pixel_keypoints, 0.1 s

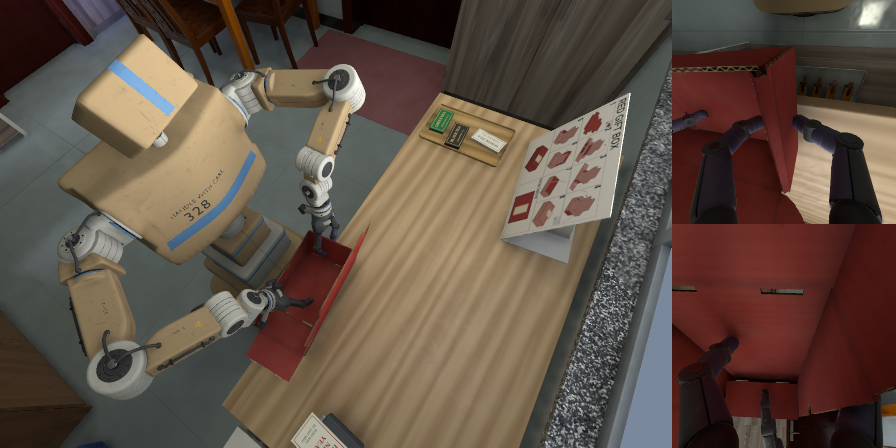R -131 204 978, 34 3 94, -86 -39 32, 106, tips 0 -62 146, 0 60 147. L -22 69 1008, 13 73 67, 53 -63 57, 30, tips 0 17 143, 0 -30 146. Base. Camera 962, -10 -45 -89

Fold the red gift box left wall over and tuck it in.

R437611504471614507441586502t500503501i500500500 L486489500495525496490537505t500493497i500530490 B500500500
